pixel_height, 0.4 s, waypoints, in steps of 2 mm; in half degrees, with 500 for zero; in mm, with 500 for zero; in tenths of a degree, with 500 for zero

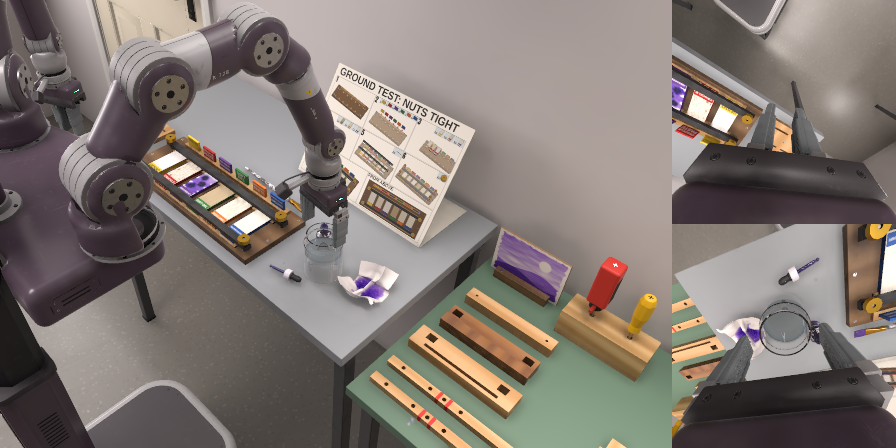R -8 870 938, 0 100 0, -63 0 77, 94. L -618 830 1234, 1 100 0, -94 1 33, 26. Base. Camera 1828, 1 68 74, 100 -2 0

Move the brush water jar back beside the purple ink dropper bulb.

R322227477500501501500 L071126499500500500500 B500500500
